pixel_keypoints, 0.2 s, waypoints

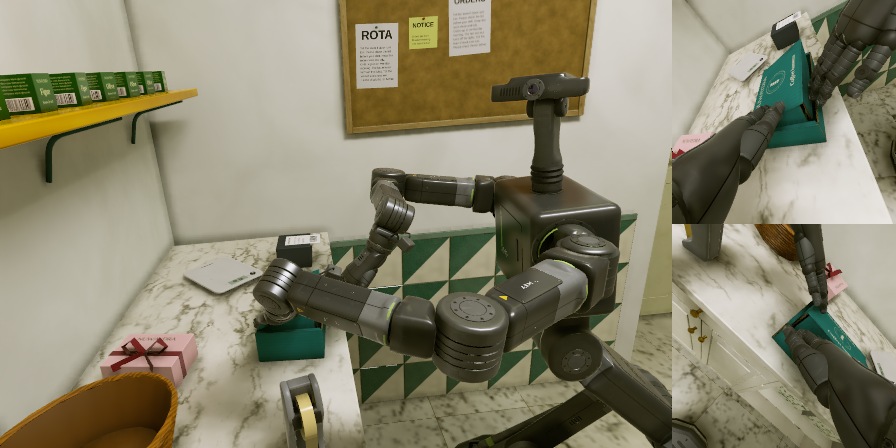R 73 191 1004, 21 91 37, -95 28 -15, 30, tips 55 104 74, 27 143 97, 5 153 102, -18 145 97, -40 121 88. L -81 247 891, 21 91 37, 41 26 -88, 30, tips 56 -104 74, 27 -144 96, 5 -154 101, -18 -145 98, -40 -123 85. Base. Camera 608, -7 -94 -34

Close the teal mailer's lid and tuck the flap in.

R522551501543614501520626500t501500500i500500500m500504495r501500500l499502497 L445607504465690504458674499t500500500i502502501m500504505r500499500l500501500 B500500500
